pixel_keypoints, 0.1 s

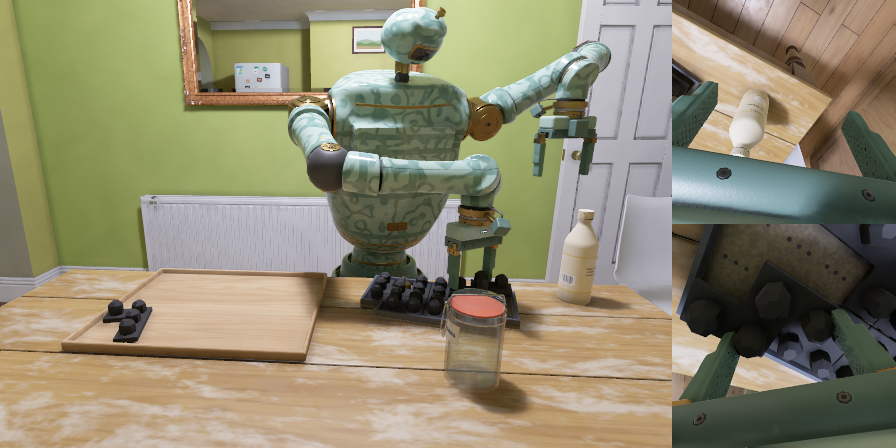R 277 113 862, 0 97 25, -89 11 -43, 81. L 517 -123 961, 0 97 25, 98 -5 19, 110. Base. Camera 1040, 0 -97 -25

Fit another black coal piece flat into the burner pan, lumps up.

R637506504648584502616595507 L730338500 B500500500
